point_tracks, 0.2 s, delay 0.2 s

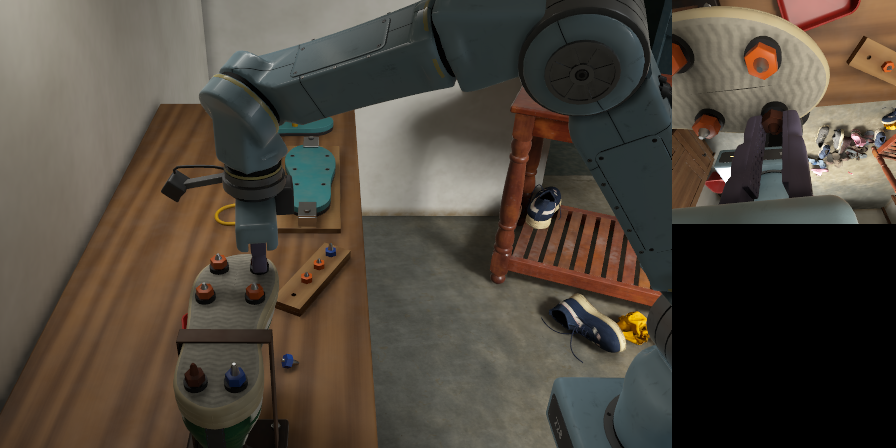R -92 33 810, -1 83 56, -12 -55 82, 15. Camera 681, 1 -83 -55
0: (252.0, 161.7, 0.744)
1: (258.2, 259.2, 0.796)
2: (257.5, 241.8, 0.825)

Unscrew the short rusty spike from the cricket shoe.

0: (248.9, 162.1, 0.743)
1: (258.9, 255.1, 0.803)
2: (251.1, 246.7, 0.816)
